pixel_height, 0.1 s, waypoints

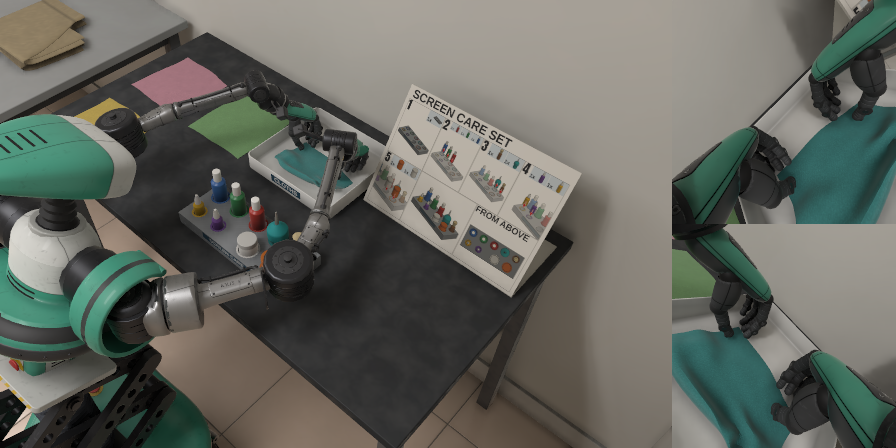R 20 1104 1154, -9 99 4, 36 -1 93, 19, tips 15 29 124, 21 64 126, 4 63 125, -13 65 122, -28 67 110. L -69 1104 1253, 6 99 -11, -89 0 -46, 16, tips 15 -33 124, 21 -64 125, 4 -64 125, -12 -64 122, -28 -66 109. Base. Camera 1124, 1 75 66, 100 -1 0

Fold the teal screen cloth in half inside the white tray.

R340170018501500500503t500498501i500500499m500503501r500500500l500500500 L306144016499500501505t500504501i500499500m499498501r500499500l500499500 B500500500
